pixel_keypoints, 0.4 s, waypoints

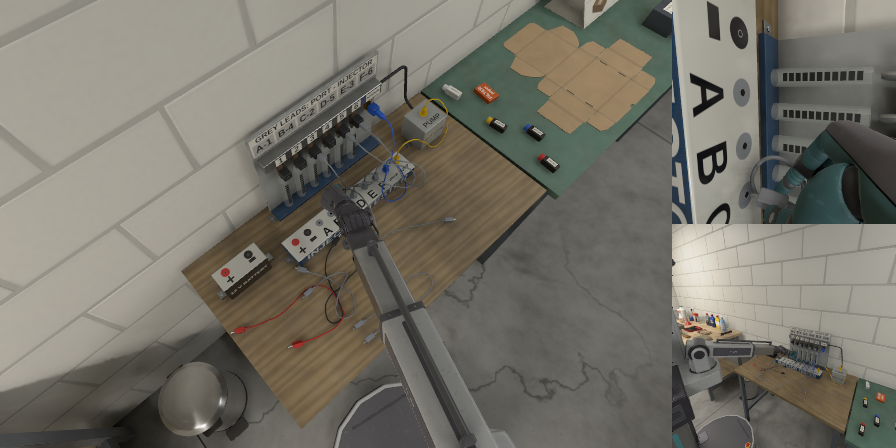R 18 -78 1242, 36 -24 90, -89 -38 25, 0, tips 15 38 123, 16 61 122, 7 33 70, -8 29 64, -17 31 56. Base. Camera 1949, -2 -43 -90

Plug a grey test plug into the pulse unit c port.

R480471510506464500501458501t503523489i504477492m500500500r499500498l501500501 B500500500
